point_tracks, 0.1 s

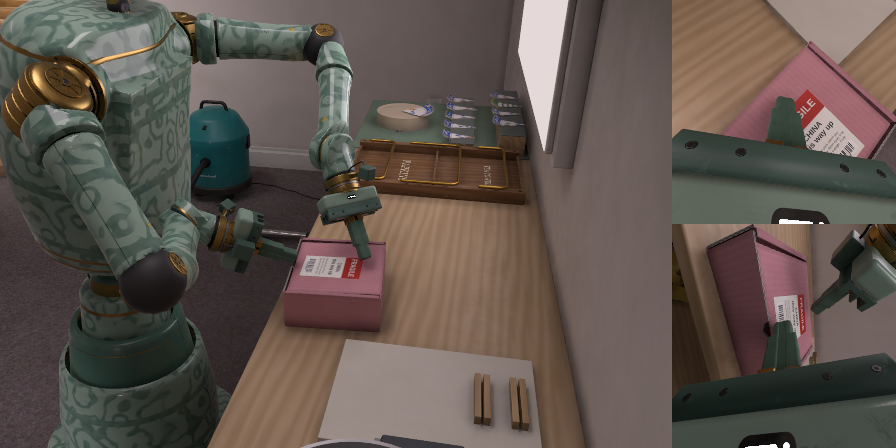R -89 59 1268, 91 29 31, 39 -84 -38, 0. L 53 55 1258, 29 94 -17, -91 21 -37, 0. Base. Camera 726, 0 -89 -46
0: (228.9, 236.2, 1.231)
1: (286.8, 258.1, 1.272)
2: (290.6, 249.6, 1.264)
10: (344.6, 193.1, 1.278)
11: (358.3, 253.1, 1.254)
12: (367.6, 250.7, 1.261)
base: (0.000, 0.000, 0.000)

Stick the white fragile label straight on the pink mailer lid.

0: (228.9, 231.6, 1.227)
1: (286.9, 253.7, 1.268)
2: (290.8, 245.1, 1.260)
10: (344.9, 188.6, 1.275)
11: (358.6, 248.7, 1.250)
12: (368.0, 246.3, 1.258)
